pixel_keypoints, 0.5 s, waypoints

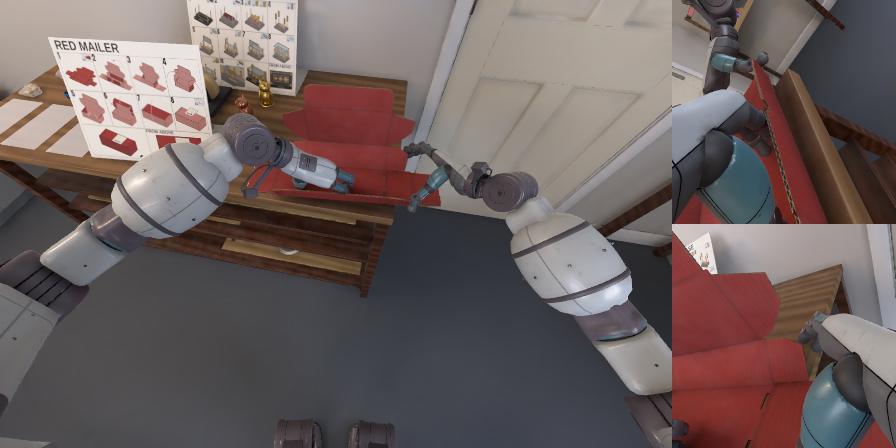R 187 -124 721, -81 24 53, 11 -84 54, 119, tips 20 -45 130, 30 160 130, 6 161 132. L -36 -99 714, 9 16 98, -99 -8 11, 102, tips 15 2 153, 28 -123 154, 6 -119 154. Base. Camera 1346, 0 -54 -84

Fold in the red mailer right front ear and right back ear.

R610408505566461506565405505t501506505i500495505m500494505 L479426523463446519509451520t506502500i502502501m500500500 B500500500
